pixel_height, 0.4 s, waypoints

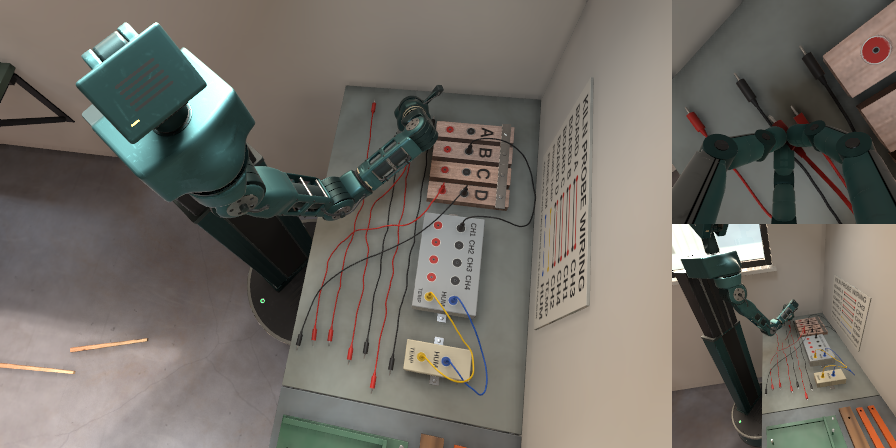R 56 1172 720, 2 94 35, 19 34 -92, 4, tips 0 -7 151, 10 6 150, -10 6 150. Base. Camera 1247, -13 93 34, 99 14 0

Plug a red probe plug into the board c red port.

R429135098447495492521t500501500i466480468m534480468 B500500500
